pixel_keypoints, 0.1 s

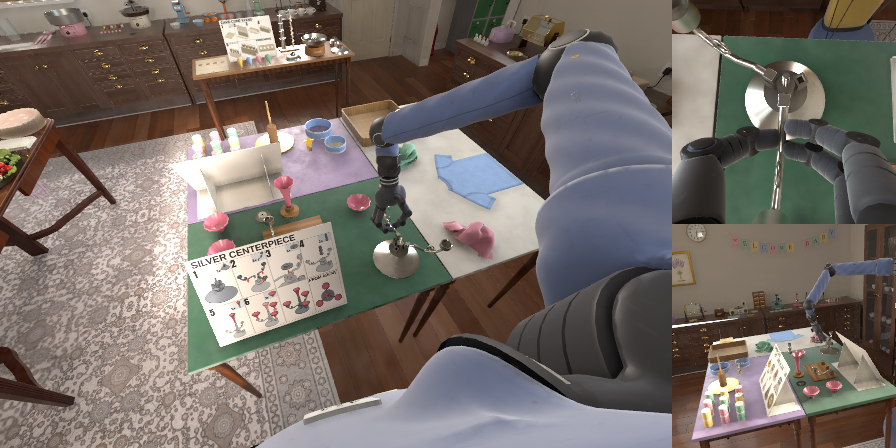R 206 17 1013, 14 85 51, -95 26 -17, 2, tips 0 -15 159, 15 10 159, -15 9 161. Base. Head -24 49. Camera 892, -2 -65 -76

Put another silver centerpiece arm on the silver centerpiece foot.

R553463501556505500553507502t500516489i500487493m500484489 B500500500
